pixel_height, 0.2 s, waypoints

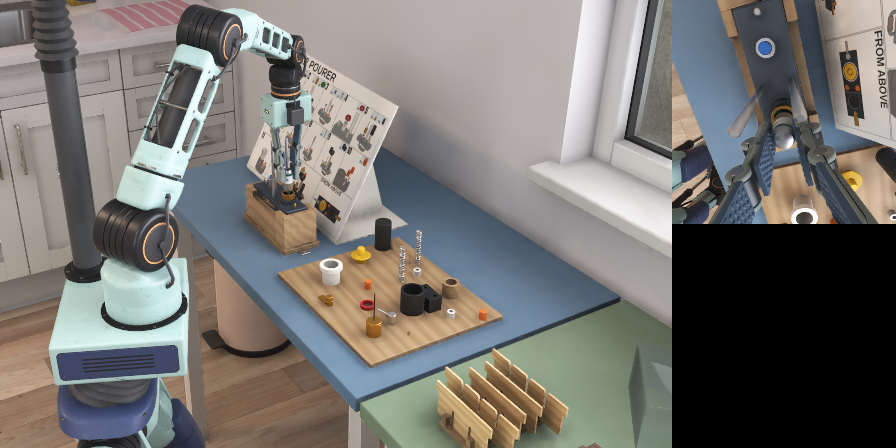R -103 836 1791, 0 100 1, 85 0 53, 20. Base. Camera 1001, 0 48 88, 100 -1 0

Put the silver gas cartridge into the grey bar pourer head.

R287171162500500500494
